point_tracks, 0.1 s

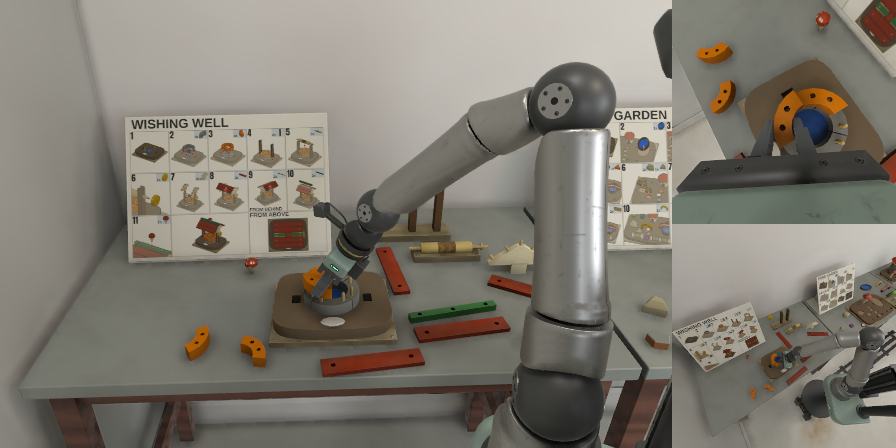R -28 124 1051, -46 66 60, 41 -44 80, 27. Camera 1611, -1 -88 -48
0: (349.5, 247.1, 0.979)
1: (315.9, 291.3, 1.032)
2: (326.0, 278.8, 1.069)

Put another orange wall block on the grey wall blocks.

0: (349.6, 252.0, 0.985)
1: (317.6, 294.0, 1.043)
2: (325.0, 284.8, 1.070)
